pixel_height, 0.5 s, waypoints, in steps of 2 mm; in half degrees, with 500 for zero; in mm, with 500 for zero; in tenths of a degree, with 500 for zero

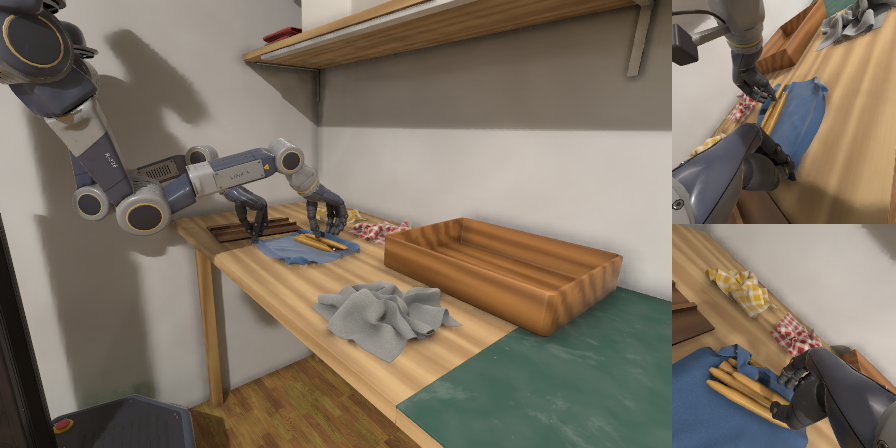R -29 265 896, 5 100 5, 72 -7 69, 25, tips 15 26 125, 21 66 125, 4 67 125, -13 66 122, -27 67 109. L -215 285 912, 5 100 0, -100 5 1, 0, tips 13 -48 122, 22 -48 125, 3 -46 124, -13 -47 122, -28 -49 109. Base. Camera 1070, 0 27 96, 100 -1 0

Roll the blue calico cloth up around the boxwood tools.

R322230402499499501499t500501500i500501500m500499500r501501500l500502500 L253234393500500498500t505478488i497515493m502507496r500500500l500500500
